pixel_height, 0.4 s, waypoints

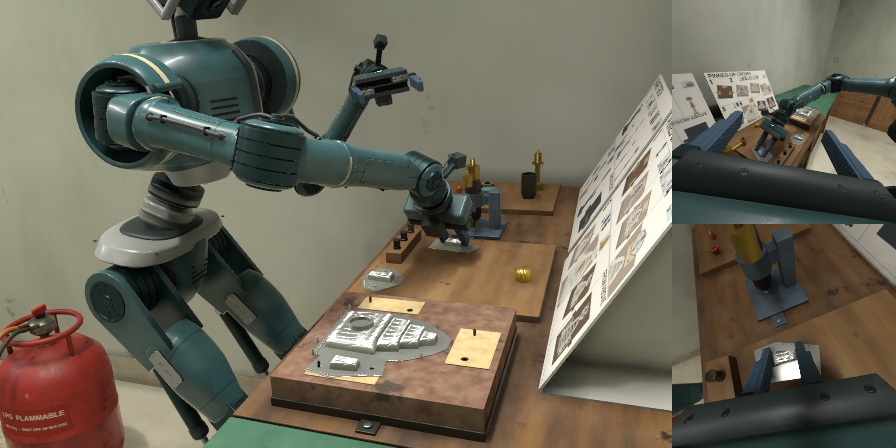R 190 418 1167, 36 74 57, 84 1 -54, 31. L 98 170 1366, 13 7 -99, -99 12 -12, 110. Base. Camera 448, -2 31 95, 100 7 0

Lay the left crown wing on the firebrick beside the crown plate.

R450219070501499500469 B500500500
